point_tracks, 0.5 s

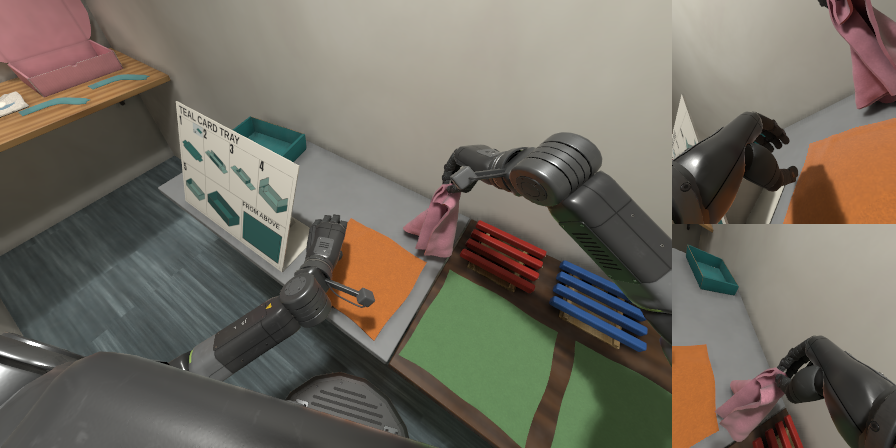R 240 -75 565, -3 44 90, -14 -89 43, 0, tips 18 46 121, 21 61 126, 4 57 125, -13 53 122, -28 55 110. L 7 39 664, 13 4 99, -18 98 -2, 36, tips 15 -21 124, 21 -72 125, 4 -73 125, -12 -73 121, -27 -75 109. Base. Head 14 52. Camera 1443, 0 -61 -79
0: (480.4, 147.1, 0.457)
1: (452.6, 190.9, 0.560)
2: (449.6, 182.9, 0.569)
3: (0.018, 0.046, 0.121)
4: (0.021, 0.061, 0.126)
5: (0.004, 0.057, 0.125)
6: (-0.013, 0.053, 0.122)
7: (-0.028, 0.055, 0.110)
10: (330.5, 240.0, 0.545)
11: (335.7, 250.4, 0.664)
12: (339.8, 227.6, 0.665)
13: (0.015, -0.021, 0.124)
14: (0.021, -0.072, 0.125)
15: (0.004, -0.073, 0.125)
16: (-0.012, -0.073, 0.121)
17: (-0.027, -0.075, 0.109)
base: (0.000, 0.000, 0.000)
head: (0.245, 0.909)

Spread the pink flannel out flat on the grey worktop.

0: (484.4, 122.3, 0.432)
1: (453.8, 171.3, 0.537)
2: (450.7, 163.0, 0.545)
3: (0.019, 0.070, 0.108)
4: (0.020, 0.039, 0.117)
5: (0.005, 0.048, 0.121)
7: (-0.028, 0.056, 0.110)
10: (330.4, 240.0, 0.546)
11: (335.6, 250.4, 0.664)
12: (339.7, 227.6, 0.665)
13: (0.015, -0.021, 0.125)
14: (0.021, -0.073, 0.126)
16: (-0.012, -0.074, 0.121)
